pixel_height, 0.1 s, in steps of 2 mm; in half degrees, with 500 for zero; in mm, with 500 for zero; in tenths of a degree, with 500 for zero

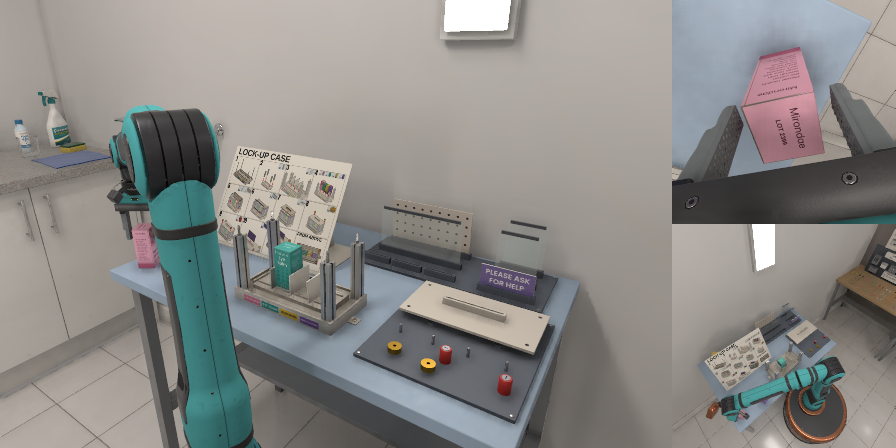R -511 468 1112, 0 100 0, -100 0 0, 72. Base. Camera 1377, 0 37 93, 100 1 0

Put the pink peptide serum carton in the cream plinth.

R144236451500500500500 B500500500
